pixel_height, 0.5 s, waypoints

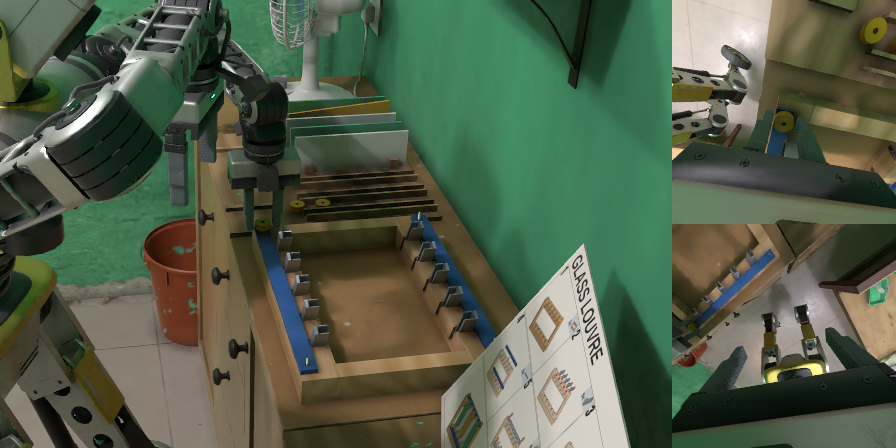R -147 615 1183, 0 100 0, -18 0 -98, 110. L -78 872 1519, 0 100 0, 97 0 23, 33. Base. Camera 941, 2 50 87, 100 -5 0

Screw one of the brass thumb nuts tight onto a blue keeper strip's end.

R194172326 L262220068500575500467 B500500500
